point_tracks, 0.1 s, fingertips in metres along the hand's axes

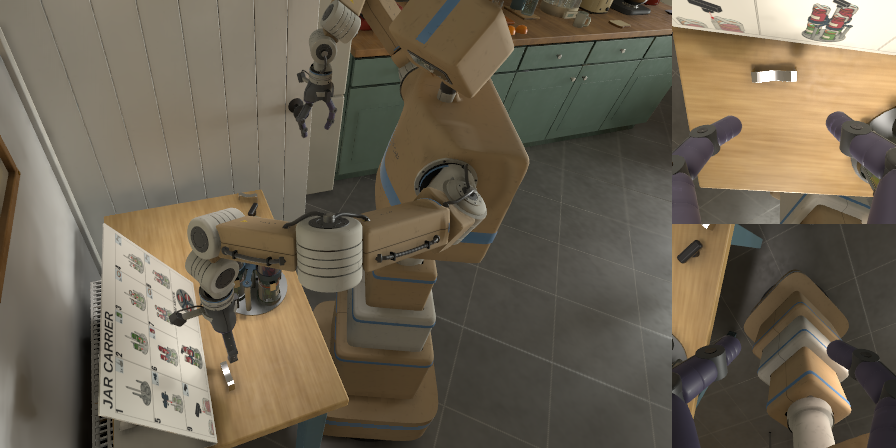R -56 -271 1222, -10 71 70, 77 -39 51, 64, tips 0 -41 146, 0 40 147. L -229 239 885, -9 71 70, -48 -65 59, 63, tips 0 40 146, 0 -40 147. Base. Camera 955, 10 -71 -70
0: (318.3, 88.8, 1.138)
1: (303.3, 132.1, 1.201)
2: (326.6, 123.8, 1.244)
3 thumb: (0.000, -0.041, 0.146)
4 index: (0.000, 0.040, 0.147)
10: (218.1, 305.6, 0.801)
11: (217.4, 323.0, 0.909)
12: (230.5, 355.6, 0.861)
13 thumb: (0.000, 0.040, 0.146)
14 index: (0.000, -0.040, 0.147)
base: (0.000, 0.000, 0.000)

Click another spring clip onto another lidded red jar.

0: (318.3, 88.8, 1.138)
1: (303.4, 132.1, 1.201)
2: (326.7, 123.8, 1.244)
10: (219.5, 326.5, 0.818)
11: (217.9, 341.6, 0.926)
12: (231.1, 374.4, 0.877)
13 thumb: (0.000, 0.039, 0.146)
